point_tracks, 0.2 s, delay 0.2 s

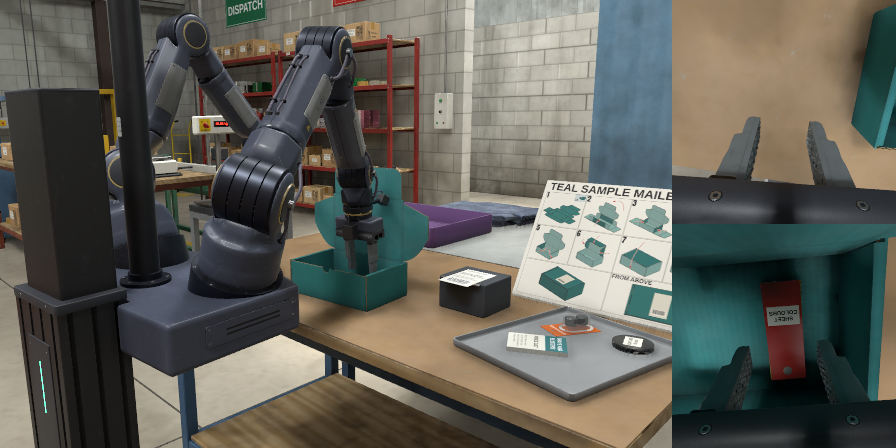R 63 100 1381, 9 96 27, 75 12 -65, 53. L -174 8 1524, 9 96 26, 75 11 -65, 38. Base. Camera 443, -2 -98 -19
0: (357.7, 216.4, 1.349)
1: (349.8, 262.3, 1.405)
2: (373.6, 267.3, 1.357)
10: (263.3, 181.6, 1.492)
11: (276.4, 227.5, 1.505)
12: (261.5, 225.0, 1.543)
base: (0.000, 0.000, 0.000)

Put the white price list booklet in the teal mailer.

0: (375.9, 195.5, 1.298)
1: (368.2, 243.6, 1.359)
2: (392.5, 249.5, 1.297)
10: (263.4, 181.6, 1.492)
11: (276.5, 227.5, 1.505)
12: (261.6, 224.9, 1.543)
base: (0.000, 0.000, 0.001)
